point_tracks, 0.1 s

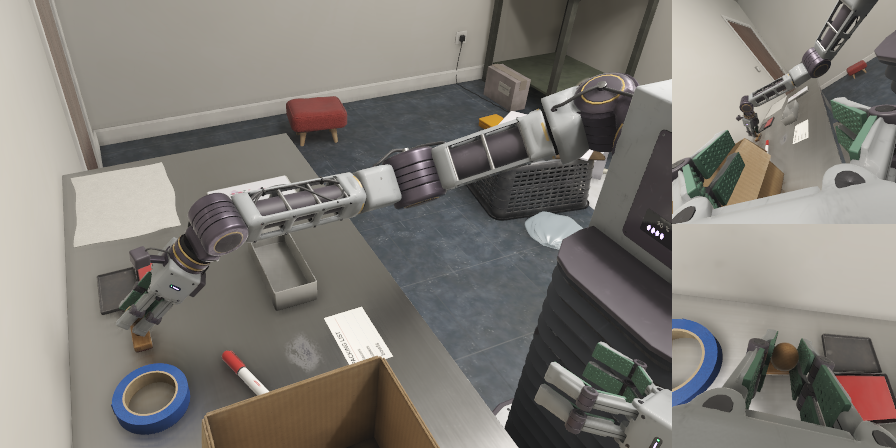R -335 152 930, -67 66 35, -17 -59 79, 28. L 281 174 665, -62 -41 67, 74 -4 67, 112. Camera 1542, 0 -80 -60
0: (176.5, 268.5, 0.888)
1: (134.4, 323.8, 0.911)
2: (137.6, 303.2, 0.949)
10: (670.6, 434.1, 0.585)
11: (591.8, 356.9, 0.709)
12: (541.2, 380.4, 0.621)

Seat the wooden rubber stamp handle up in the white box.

0: (176.5, 257.3, 0.878)
1: (134.9, 307.3, 0.912)
2: (136.2, 298.8, 0.927)
10: (670.5, 434.2, 0.585)
11: (591.8, 356.9, 0.709)
12: (541.2, 380.4, 0.621)
